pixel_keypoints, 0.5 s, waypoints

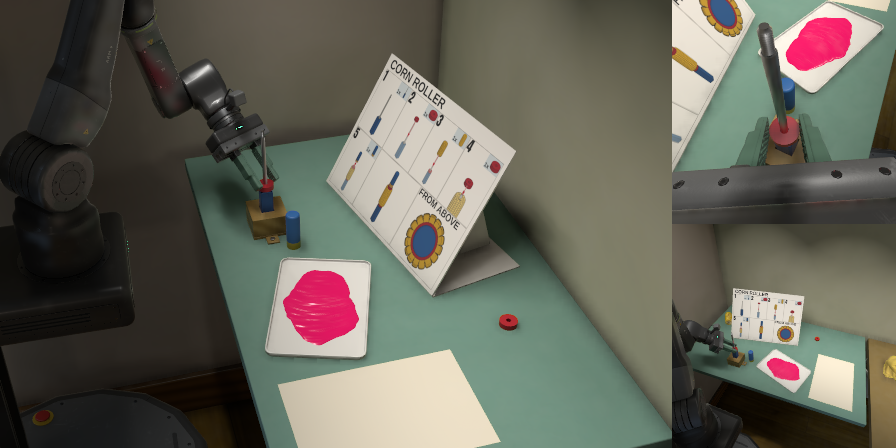R -136 -84 1843, 54 84 -6, -71 42 -57, 31. Base. Camera 1125, 0 -81 -59

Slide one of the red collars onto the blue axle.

R395355500441423503414443497 B500500500
